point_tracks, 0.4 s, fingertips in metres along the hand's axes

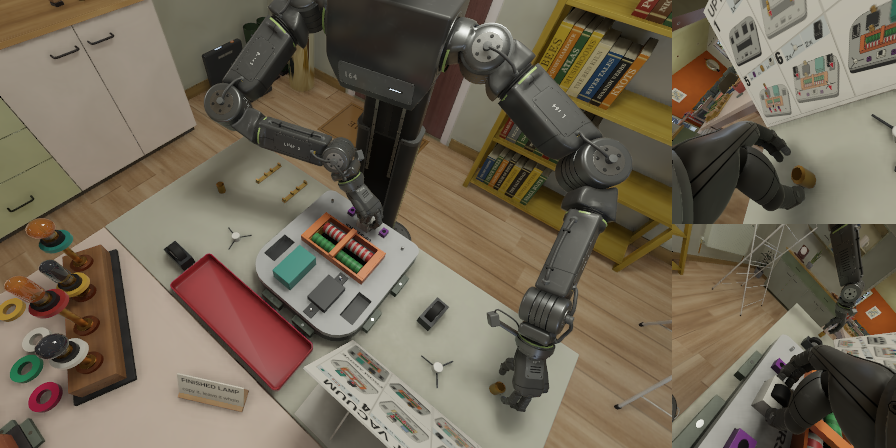R 83 -13 913, -3 60 80, 77 52 -37, 31, tips 12 16 104, 20 60 105, 5 60 105, -9 35 47, -18 35 43. L 354 336 710, -4 58 82, 8 -81 58, 40, tips 12 -13 104, 20 -66 106, 5 -66 106, -8 -33 56, -18 -33 50. Base. Camera 813, 4 -57 -82
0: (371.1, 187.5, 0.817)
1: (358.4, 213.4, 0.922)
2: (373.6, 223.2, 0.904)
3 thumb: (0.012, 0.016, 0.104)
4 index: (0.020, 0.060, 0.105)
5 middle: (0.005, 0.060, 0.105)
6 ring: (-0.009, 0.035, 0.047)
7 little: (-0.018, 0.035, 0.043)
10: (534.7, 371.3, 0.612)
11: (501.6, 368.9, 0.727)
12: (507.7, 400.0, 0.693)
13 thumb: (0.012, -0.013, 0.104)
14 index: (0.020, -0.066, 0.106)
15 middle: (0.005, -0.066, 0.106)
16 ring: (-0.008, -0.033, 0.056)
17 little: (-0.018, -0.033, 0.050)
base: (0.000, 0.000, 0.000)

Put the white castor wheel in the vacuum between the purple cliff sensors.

0: (370.3, 190.7, 0.827)
1: (359.8, 217.4, 0.929)
2: (370.6, 224.3, 0.916)
3 thumb: (0.013, 0.032, 0.101)
4 index: (0.019, 0.052, 0.103)
5 middle: (0.005, 0.051, 0.102)
10: (534.6, 371.2, 0.612)
11: (501.6, 368.7, 0.727)
12: (507.7, 400.0, 0.692)
13 thumb: (0.013, -0.014, 0.104)
14 index: (0.020, -0.066, 0.105)
15 middle: (0.005, -0.066, 0.105)
16 ring: (-0.009, -0.033, 0.056)
17 little: (-0.017, -0.033, 0.050)
